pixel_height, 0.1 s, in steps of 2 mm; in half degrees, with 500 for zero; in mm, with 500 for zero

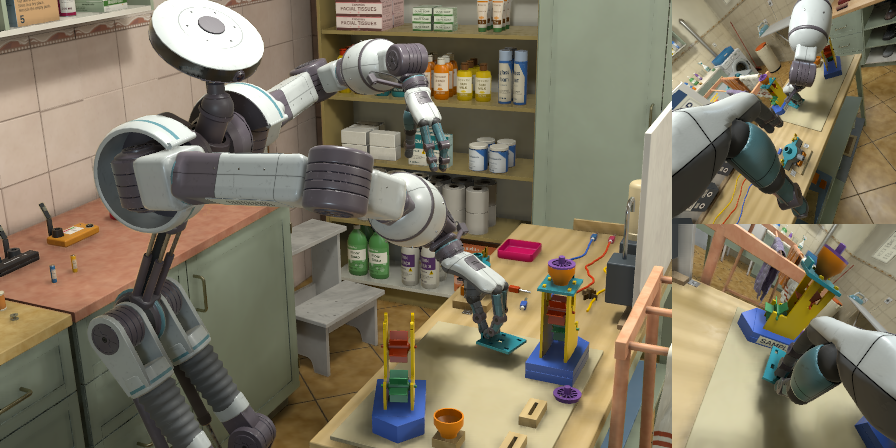R 293 864 1787, 7 99 -8, 69 -11 -72, 1, tips 21 46 153, 30 66 155, 5 68 154. L 188 590 2171, 0 100 -1, -39 1 92, 119, tips 22 14 152, 30 -130 154, 6 -130 154. Camera 1784, -1 33 94, 100 4 0

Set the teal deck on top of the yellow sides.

R482315478500473500499t501516495i499489496m500495498 L421157597500500500500
